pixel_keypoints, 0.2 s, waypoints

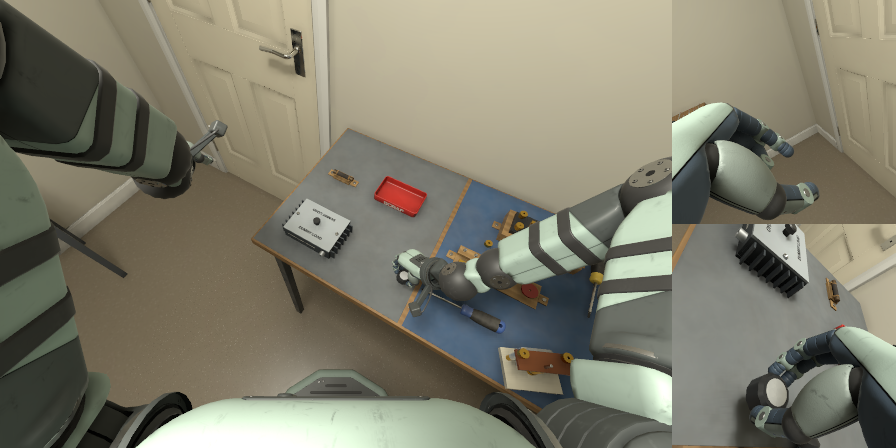R 167 128 735, 0 52 85, -48 -75 46, 27, tips 13 19 104, 20 58 105, 5 59 105, -8 35 47. L -262 -135 574, 19 -1 98, 81 57 -15, 18, tips 13 -18 105, 13 -61 106, 6 -37 62, -9 -34 55. Base. Head 0 58. Camera 746, 0 -53 -85

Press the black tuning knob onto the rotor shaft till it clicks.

R613550428597597434587579426t501513496i499493499m500492498r500500500 L314367502372402500355384502t500500500i500499500m500500500r500500500 B500500500 E499499
